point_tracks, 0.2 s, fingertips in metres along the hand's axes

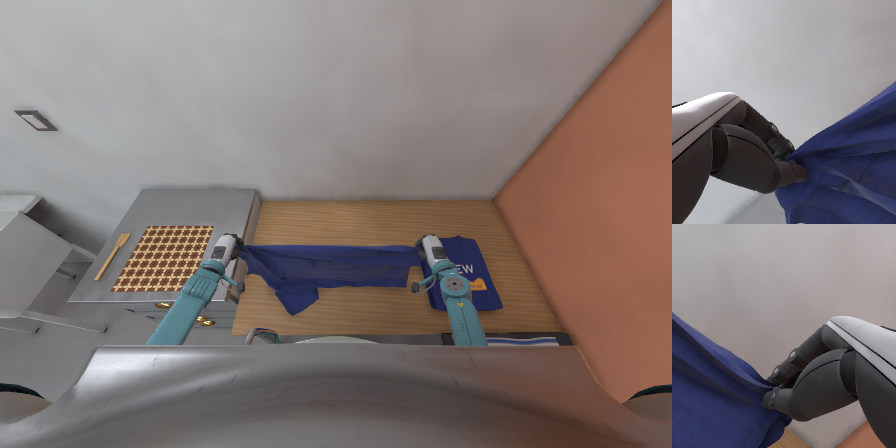R 284 76 757, 0 5 100, 0 -100 5, 0, tips 15 36 125, 22 51 126, 5 51 127. L -326 75 759, 0 5 100, 0 100 -5, 0, tips 18 -37 125, 21 -53 126, 6 -51 125. Base. Head 0 55. Camera 1791, 0 -57 -82
0: (434.8, 247.5, 0.637)
1: (419.1, 248.4, 0.757)
2: (419.0, 242.5, 0.758)
3 thumb: (0.015, 0.036, 0.125)
4 index: (0.022, 0.051, 0.126)
5 middle: (0.005, 0.051, 0.127)
10: (220.4, 247.1, 0.639)
11: (238.5, 248.1, 0.758)
12: (238.7, 242.2, 0.759)
13 thumb: (0.018, -0.037, 0.125)
14 index: (0.021, -0.053, 0.126)
15 middle: (0.006, -0.051, 0.125)
base: (0.000, 0.000, 0.000)
head: (0.001, 0.959)

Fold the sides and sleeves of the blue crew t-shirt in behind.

0: (431.3, 243.6, 0.661)
1: (416.9, 246.2, 0.780)
2: (416.7, 240.5, 0.781)
3 thumb: (0.020, 0.075, 0.105)
4 index: (0.018, 0.025, 0.112)
5 middle: (0.005, 0.036, 0.117)
10: (224.5, 243.2, 0.663)
11: (241.4, 246.0, 0.781)
12: (241.6, 240.2, 0.783)
13 thumb: (0.020, -0.078, 0.104)
14 index: (0.019, -0.027, 0.113)
15 middle: (0.005, -0.039, 0.119)
